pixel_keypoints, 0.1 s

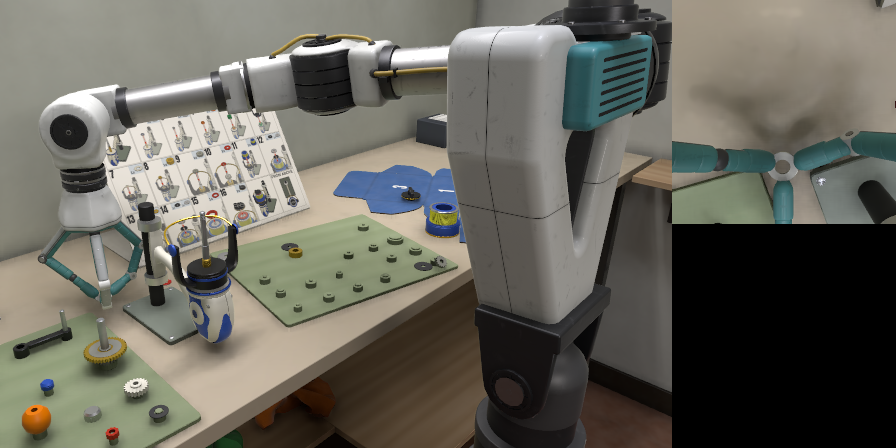R -356 133 924, -1 92 39, 100 3 -6, 17, tips 0 -14 166, 13 8 167, -14 7 167. Camera 486, 1 -92 -39

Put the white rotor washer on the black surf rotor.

R255488484261595485275597486t500505498i494496497m506498497
